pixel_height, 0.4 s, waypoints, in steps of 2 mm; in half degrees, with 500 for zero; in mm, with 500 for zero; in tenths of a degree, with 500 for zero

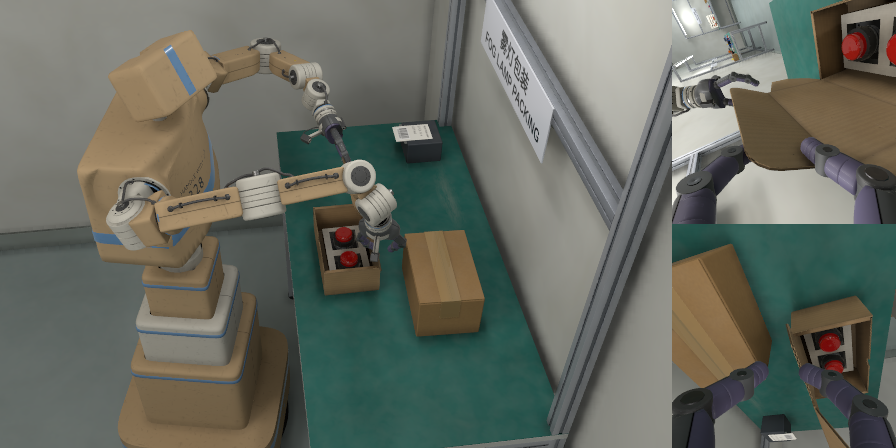R 99 1301 1279, 10 92 38, -98 2 21, 26, tips 0 -22 146, 0 21 147. L 24 1276 1559, 37 31 -87, 17 90 39, 31, tips 0 23 146, 0 -25 147. Base. Camera 2340, 0 69 72, 100 1 0

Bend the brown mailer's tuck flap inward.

R381246519500501501501t500501500i500500500 L340172517511500425497t500501500i500503499 B500500500
